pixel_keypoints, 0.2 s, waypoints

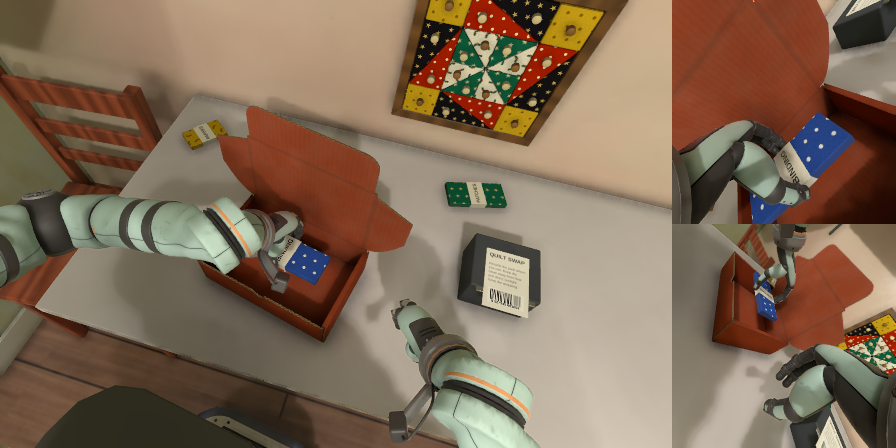R 104 164 548, 5 43 90, -28 -86 43, 27, tips 12 20 105, 18 59 105, 3 59 105. L -87 43 640, -7 54 84, -48 72 -50, 49, tips 13 -8 104, 18 -70 105, 3 -70 105. Base. Camera 659, 6 -54 -84

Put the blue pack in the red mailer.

R581642500576690500564643500t500500499i500501500m500500500 L445498557442570556458535542t501481498i500510499m500506499 B500500500
